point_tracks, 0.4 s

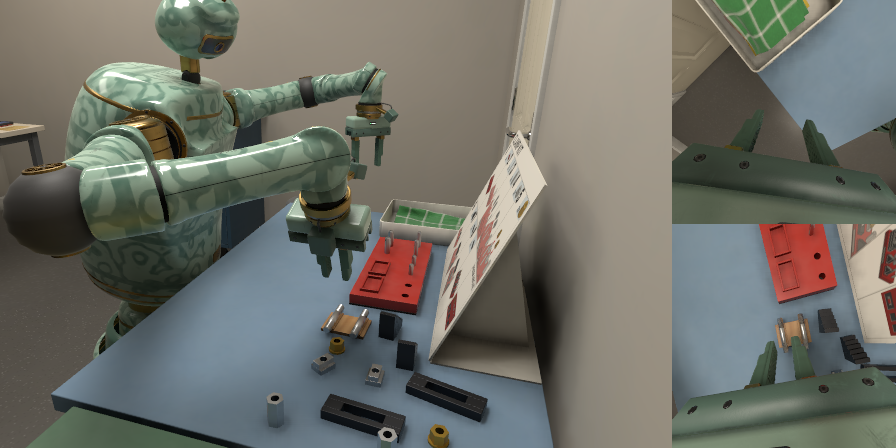R 1 70 714, 10 73 67, 95 13 -28, 21. L 83 -166 1241, -2 94 35, -91 13 -39, 55. Base. Camera 430, 2 -93 -36
0: (326.5, 210.3, 0.633)
1: (322.9, 266.5, 0.720)
2: (348.5, 270.7, 0.708)
10: (367.6, 115.7, 1.199)
11: (353.2, 162.4, 1.226)
12: (378.1, 160.2, 1.256)
base: (0.000, 0.000, 0.000)

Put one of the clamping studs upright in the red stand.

0: (313.2, 253.3, 0.621)
1: (316.8, 288.6, 0.725)
2: (343.8, 293.7, 0.712)
10: (367.6, 115.8, 1.199)
11: (353.2, 162.4, 1.227)
12: (378.1, 160.2, 1.256)
